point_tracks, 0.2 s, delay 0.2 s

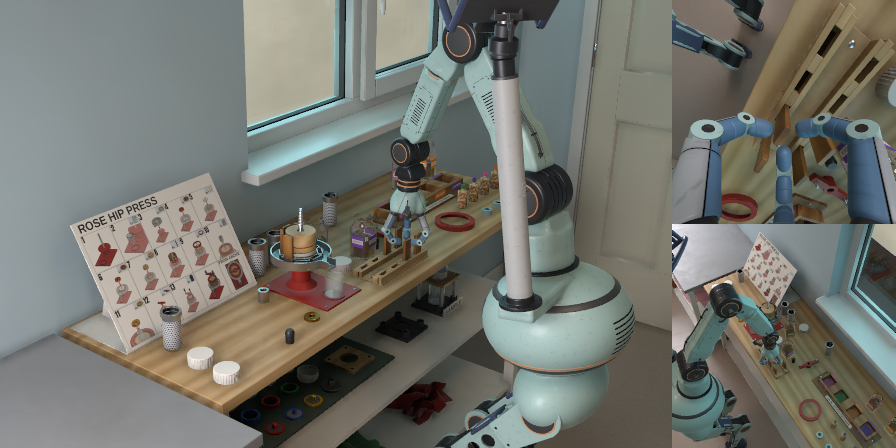R 181 48 2392, -1 92 39, -81 -23 54, 28, tips 0 -22 133, 19 11 132, -19 11 132. Base. Camera 1041, 1 -92 -39
0: (407.1, 198.4, 2.346)
1: (413.3, 244.1, 2.379)
2: (397.4, 239.5, 2.405)
3: (0.000, -0.022, 0.133)
4: (0.019, 0.011, 0.132)
5: (-0.019, 0.011, 0.132)
base: (0.000, 0.000, 0.000)

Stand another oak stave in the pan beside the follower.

0: (407.0, 199.8, 2.347)
1: (413.3, 245.4, 2.380)
2: (397.4, 240.7, 2.406)
4: (0.020, 0.011, 0.133)
